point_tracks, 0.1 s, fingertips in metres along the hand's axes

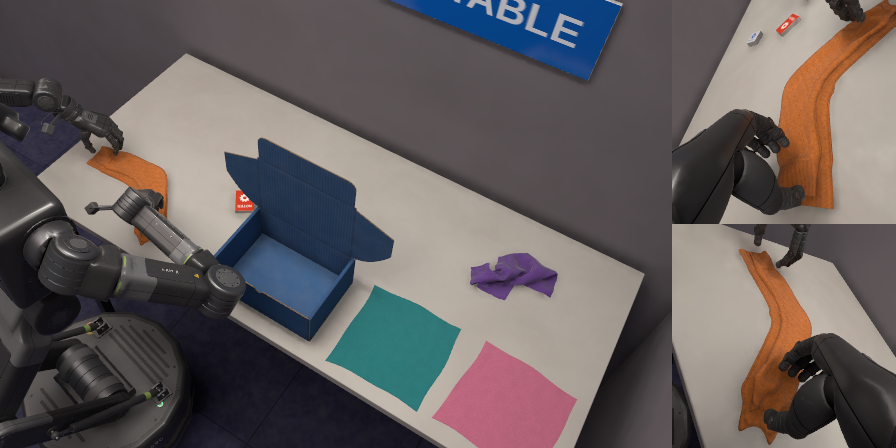R -515 -11 1784, -4 59 81, -9 -81 59, 50, tips 15 15 124, 21 79 125, 4 80 125, -13 80 121, -28 82 109. L -673 -215 1923, -4 59 80, -100 -3 -2, 50, tips 15 -14 125, 21 -79 125, 4 -80 125, -12 -80 122, -27 -82 109. Base. Camera 2297, 4 -59 -81
0: (134.8, 190.8, 1.687)
1: (142.9, 229.4, 1.763)
2: (145.0, 208.6, 1.804)
3 thumb: (0.015, 0.015, 0.124)
4 index: (0.021, 0.079, 0.125)
5 middle: (0.004, 0.080, 0.125)
6 ring: (-0.013, 0.080, 0.121)
7 little: (-0.028, 0.082, 0.109)
10: (92.2, 119.3, 1.826)
11: (90.8, 148.6, 1.922)
12: (115.1, 149.4, 1.923)
13 thumb: (0.015, -0.014, 0.125)
14 index: (0.021, -0.079, 0.125)
15 middle: (0.004, -0.080, 0.125)
16 ring: (-0.012, -0.080, 0.122)
17 little: (-0.027, -0.082, 0.109)
base: (0.000, 0.000, 0.000)

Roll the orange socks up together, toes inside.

0: (136.2, 194.5, 1.688)
1: (144.3, 231.8, 1.766)
2: (145.9, 212.1, 1.804)
3 thumb: (0.015, 0.018, 0.124)
4 index: (0.021, 0.078, 0.125)
5 middle: (0.004, 0.078, 0.125)
6 ring: (-0.013, 0.078, 0.121)
7 little: (-0.028, 0.079, 0.109)
10: (88.0, 112.8, 1.809)
11: (89.9, 143.1, 1.907)
12: (113.9, 143.4, 1.903)
14 index: (0.021, -0.080, 0.125)
